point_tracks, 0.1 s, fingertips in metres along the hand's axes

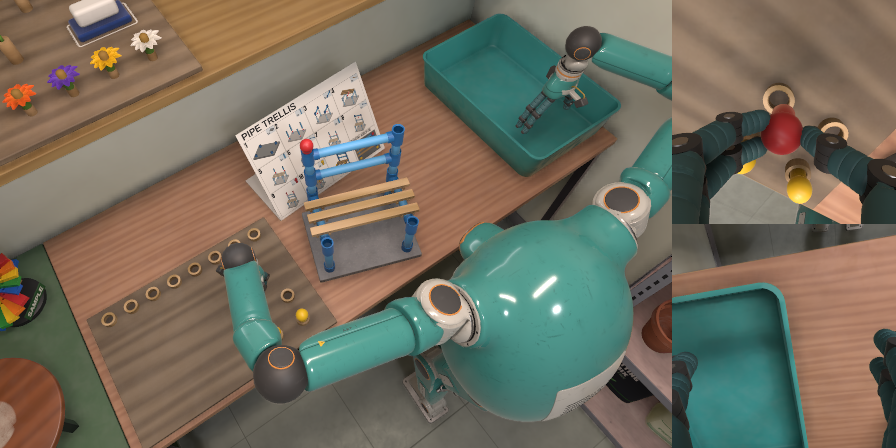R 552 -286 1276, 2 48 88, -88 42 -21, 126, tips 0 -75 146, 12 74 147, -12 74 147. L -199 190 1229, 3 49 87, 42 -80 43, 21, tips 0 19 144, 12 -18 145, -12 -20 146. Base. Camera 2093, -3 -48 -88
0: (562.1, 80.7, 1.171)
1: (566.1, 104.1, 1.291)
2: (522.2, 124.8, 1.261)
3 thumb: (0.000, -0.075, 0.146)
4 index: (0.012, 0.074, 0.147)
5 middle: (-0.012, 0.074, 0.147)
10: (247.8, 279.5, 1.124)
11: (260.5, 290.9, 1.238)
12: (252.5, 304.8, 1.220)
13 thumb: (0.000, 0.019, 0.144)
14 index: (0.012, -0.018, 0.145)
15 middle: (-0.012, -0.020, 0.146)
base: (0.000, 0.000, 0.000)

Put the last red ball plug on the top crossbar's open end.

0: (562.2, 80.6, 1.171)
1: (566.2, 104.0, 1.291)
2: (522.2, 124.7, 1.261)
10: (253.8, 265.8, 1.101)
11: (264.8, 281.3, 1.211)
12: (259.7, 290.3, 1.200)
13 thumb: (0.000, -0.006, 0.131)
14 index: (0.012, 0.002, 0.138)
15 middle: (-0.012, 0.003, 0.137)
